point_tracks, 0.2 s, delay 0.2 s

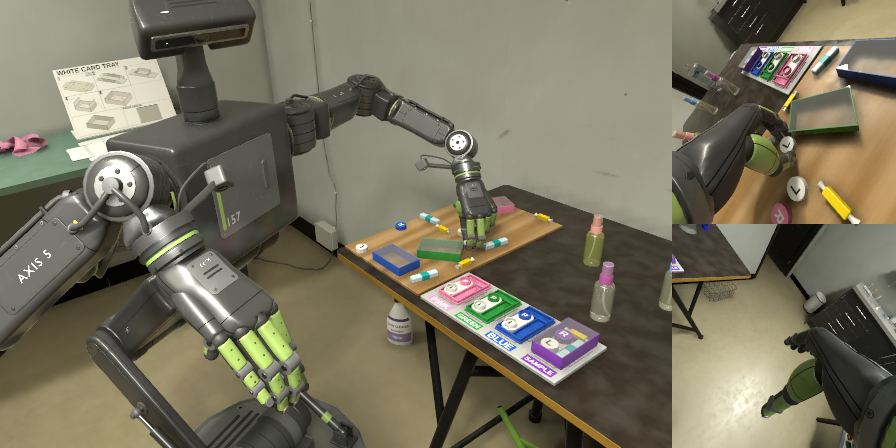R -88 150 553, 8 89 44, 84 17 -51, 96, tips 15 -12 123, 21 106 124, 4 106 125, -13 107 122, -28 104 102. L 309 38 1220, 9 89 45, -13 -43 89, 22, tips 15 -30 123, 23 -67 125, 6 -67 124, -10 -40 61, -21 -39 55. Base. Camera 620, -8 -89 -44
0: (231.6, 268.3, 0.500)
1: (211.0, 349.6, 0.582)
2: (295.4, 383.9, 0.524)
3: (0.015, -0.012, 0.123)
4: (0.021, 0.106, 0.124)
5: (0.004, 0.106, 0.125)
6: (-0.013, 0.107, 0.122)
7: (-0.028, 0.104, 0.102)
10: (469.6, 192.1, 1.167)
11: (465.0, 235.4, 1.239)
12: (471.5, 243.8, 1.201)
13: (0.015, -0.030, 0.123)
14: (0.023, -0.067, 0.125)
15: (0.006, -0.067, 0.124)
16: (-0.010, -0.040, 0.061)
17: (-0.021, -0.039, 0.055)
base: (0.000, 0.000, 0.000)

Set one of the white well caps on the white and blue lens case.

0: (231.3, 268.4, 0.500)
1: (210.8, 349.7, 0.582)
2: (295.1, 384.0, 0.524)
10: (469.7, 187.9, 1.163)
11: (466.2, 233.0, 1.228)
12: (470.4, 238.4, 1.204)
13: (0.016, -0.038, 0.121)
14: (0.023, -0.062, 0.124)
15: (0.006, -0.062, 0.123)
16: (-0.010, -0.041, 0.057)
17: (-0.021, -0.040, 0.053)
